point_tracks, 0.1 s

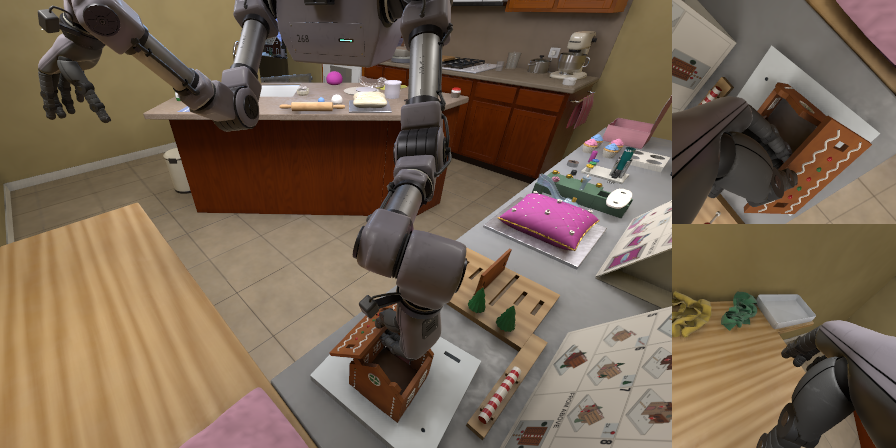R -490 -210 609, -2 87 50, -96 -15 22, 96, tips 15 -12 123, 26 105 124, 5 106 125, -16 106 122, -40 102 103. L 82 184 564, -37 18 91, -47 -88 -2, 1, tips 15 -40 123, 21 -56 125, 5 -55 125, -12 -42 56, -28 -40 51. Base. Camera 630, -1 -82 -57
0: (51.3, 40.8, 0.549)
1: (102.6, 115.3, 0.596)
2: (54.8, 111.1, 0.622)
3: (0.015, -0.012, 0.123)
4: (0.026, 0.105, 0.124)
5: (0.005, 0.106, 0.125)
6: (-0.016, 0.106, 0.122)
7: (-0.040, 0.102, 0.103)
10: (424.1, 337.6, 0.454)
11: (378.7, 322.3, 0.563)
12: (384.2, 332.5, 0.564)
13: (0.015, -0.040, 0.123)
14: (0.021, -0.056, 0.125)
15: (0.005, -0.055, 0.125)
16: (-0.012, -0.042, 0.056)
17: (-0.028, -0.040, 0.051)
base: (0.000, 0.000, 0.000)

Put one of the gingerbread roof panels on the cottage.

0: (51.6, 41.0, 0.550)
1: (103.0, 115.4, 0.597)
2: (55.3, 111.3, 0.623)
10: (426.1, 346.4, 0.456)
11: (381.3, 327.9, 0.566)
12: (386.8, 337.6, 0.566)
13: (0.019, -0.070, 0.108)
14: (0.020, -0.039, 0.117)
15: (0.005, -0.040, 0.116)
17: (-0.027, -0.040, 0.051)
